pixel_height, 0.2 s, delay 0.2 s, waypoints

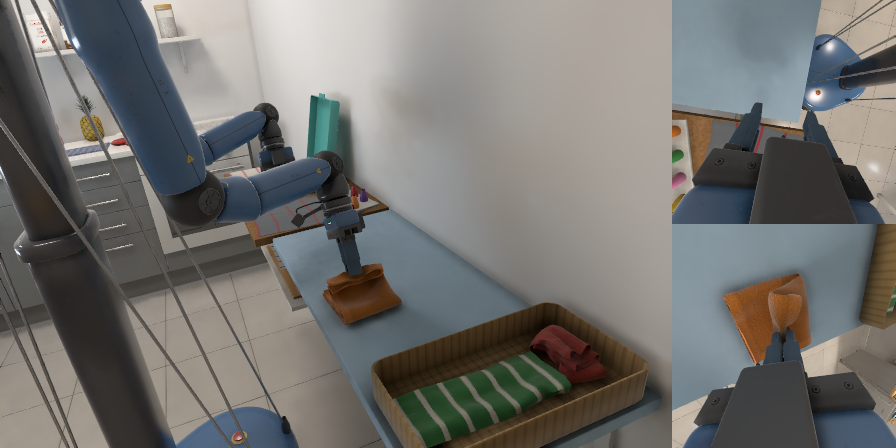R -14 466 819, 16 91 -39, 34 -42 -84, 7. L -190 400 1172, 15 91 -40, -94 0 -34, 60. Base. Camera 540, -4 40 92, 99 11 0

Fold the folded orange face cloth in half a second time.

R351279039503500501530 L284192140501499501500 B500501500
